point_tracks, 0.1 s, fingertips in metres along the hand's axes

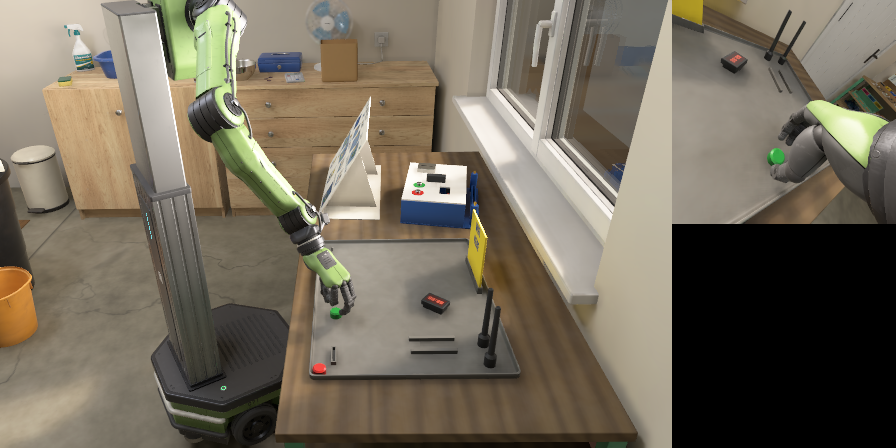R 0 184 1267, 2 87 49, 70 34 -63, 40, tips 15 19 124, 24 74 125, 6 74 125, -10 40 66. Base. Camera 825, -2 -87 -49
0: (334.0, 258.9, 1.208)
1: (326.3, 296.5, 1.286)
2: (344.3, 307.6, 1.248)
3 thumb: (0.015, 0.019, 0.124)
4 index: (0.024, 0.074, 0.125)
5 middle: (0.006, 0.074, 0.125)
6 ring: (-0.010, 0.040, 0.066)
base: (0.000, 0.000, 0.000)

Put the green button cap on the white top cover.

0: (333.8, 261.2, 1.209)
1: (326.1, 298.7, 1.287)
2: (344.1, 309.8, 1.249)
3 thumb: (0.015, 0.019, 0.125)
5 middle: (0.006, 0.074, 0.126)
6 ring: (-0.009, 0.040, 0.066)
base: (0.000, 0.000, -0.001)
